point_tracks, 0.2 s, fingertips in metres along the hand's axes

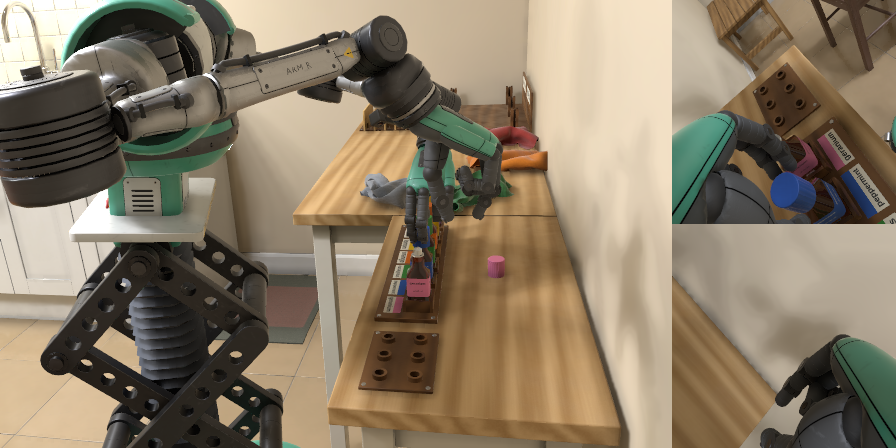R 151 -17 782, 7 93 36, 99 -10 7, 11, tips 15 29 124, 15 65 126, 6 44 74, -10 40 66, -21 39 60. L 142 9 1101, 6 93 37, 26 -37 89, 37, tips 15 -21 124, 24 -73 125, 6 -73 125, -9 -40 66, -21 -39 59. Camera 524, -7 -93 -35
0: (462.4, 108.3, 0.739)
1: (449.4, 209.9, 0.781)
2: (474.8, 207.4, 0.783)
3 thumb: (0.015, 0.029, 0.124)
4 index: (0.015, 0.065, 0.126)
5 middle: (0.006, 0.044, 0.074)
6 ring: (-0.010, 0.040, 0.066)
7 little: (-0.021, 0.039, 0.060)
10: (419.4, 159.2, 1.057)
11: (422.5, 222.2, 1.127)
12: (417.5, 235.0, 1.076)
13 thumb: (0.015, -0.021, 0.124)
14 index: (0.024, -0.073, 0.125)
15 middle: (0.006, -0.073, 0.125)
16 ring: (-0.009, -0.040, 0.066)
17 little: (-0.021, -0.039, 0.059)

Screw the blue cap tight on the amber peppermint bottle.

0: (462.4, 108.1, 0.739)
1: (449.6, 209.8, 0.781)
2: (474.5, 207.4, 0.783)
4 index: (0.015, 0.065, 0.125)
10: (418.5, 158.7, 1.058)
11: (414.3, 222.4, 1.127)
12: (425.2, 234.2, 1.075)
14 index: (0.024, -0.072, 0.125)
16 ring: (-0.010, -0.040, 0.066)
